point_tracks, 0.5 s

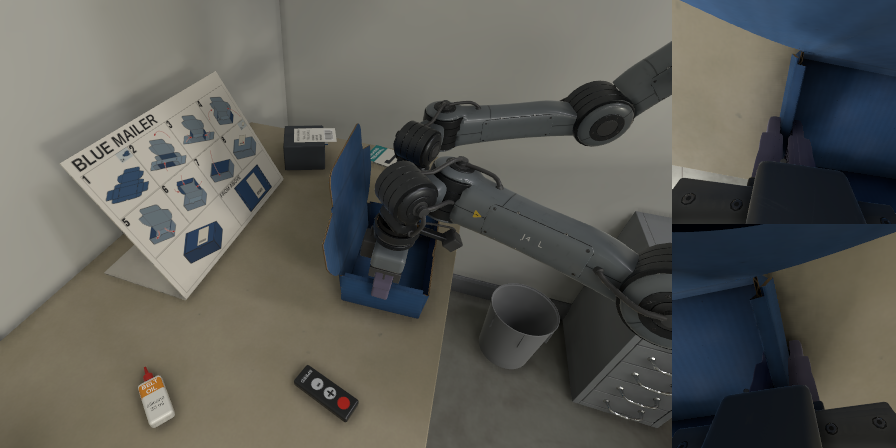R 142 3 857, -5 74 68, 28 -64 72, 12. L 79 111 672, -9 75 66, 28 -62 74, 9. Base. Camera 582, 2 -75 -66
0: (408.5, 180.8, 0.776)
1: (397.5, 229.0, 0.845)
2: (399.8, 219.7, 0.868)
10: (393.0, 237.1, 0.593)
11: (381.8, 280.5, 0.682)
12: (378.6, 292.6, 0.661)
base: (0.000, 0.000, 0.000)

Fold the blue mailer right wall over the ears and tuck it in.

0: (408.8, 180.3, 0.777)
1: (398.3, 226.6, 0.851)
2: (399.7, 220.9, 0.866)
10: (393.1, 237.0, 0.595)
11: (381.7, 280.6, 0.684)
12: (378.9, 291.6, 0.665)
base: (0.001, 0.000, -0.001)
